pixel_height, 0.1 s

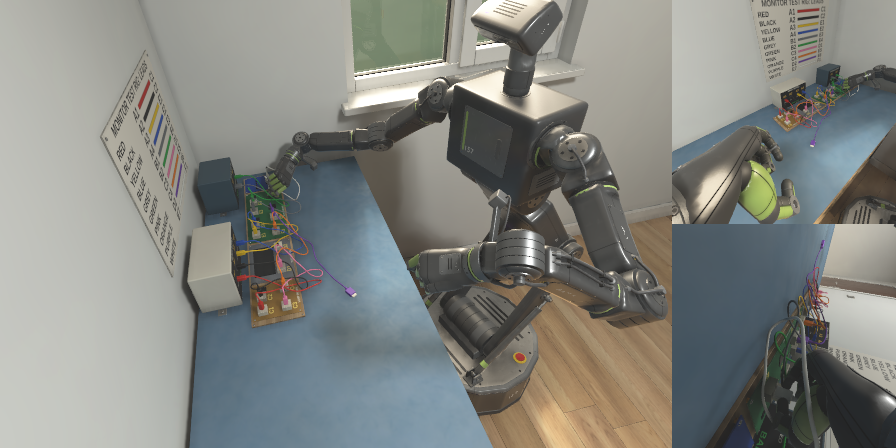R -326 861 1232, -84 52 -15, 20 3 -98, 4, tips 17 33 107, 18 59 110, 7 45 64, -10 42 57, -22 41 52. L 146 610 553, 6 87 49, 99 0 -14, 15, tips 17 -26 106, 17 -68 108, 7 -44 74, -10 -40 66, -22 -39 60. Base. Camera 898, -6 65 76, 100 9 0

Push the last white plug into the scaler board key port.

R267189039500500500506t501495499i499507498m500499509r500497507l501498507 L435271288500500500501t500501500i500500500m500500500r500500500l500500500 B500500500
